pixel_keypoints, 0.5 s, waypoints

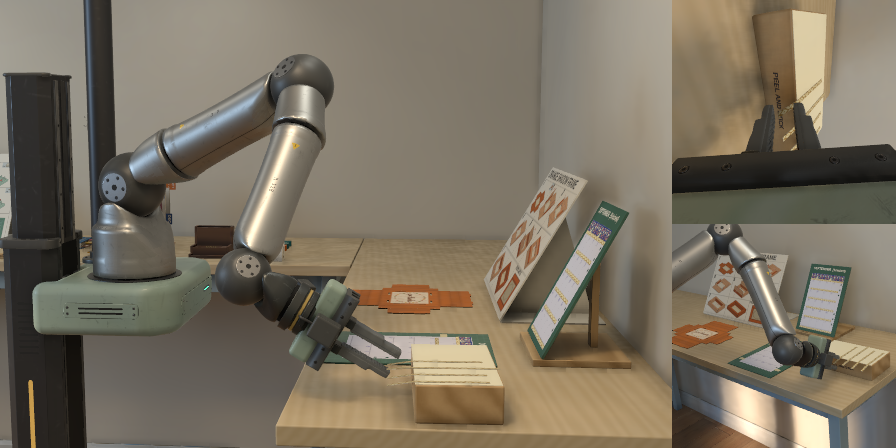R 68 183 1205, 86 50 1, 50 -86 -13, 20. Camera 1178, 0 -99 -12

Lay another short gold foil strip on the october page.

R477625500546710500561673500
